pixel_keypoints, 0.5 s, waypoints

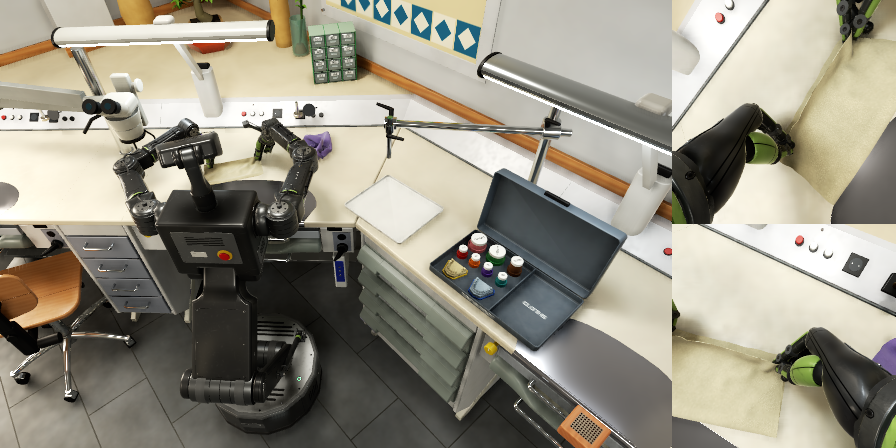R -352 -296 2012, -33 82 47, -7 -52 85, 0, tips 18 49 123, 26 54 127, 5 38 119, -10 43 56, -22 42 51. L -558 -261 1992, -1 88 47, -25 45 -85, 0, tips 14 -41 125, 22 -45 124, 7 -51 127, -10 -43 56, -22 -42 51. Base. Camera 1235, -6 -70 -71

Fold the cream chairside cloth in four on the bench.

R428364496421402499421396504t497489501i498504499m501517506r500498506l501497508 L369373496372412499375407504t501502499i502489503m500496498r500503509l501502506 B500500500
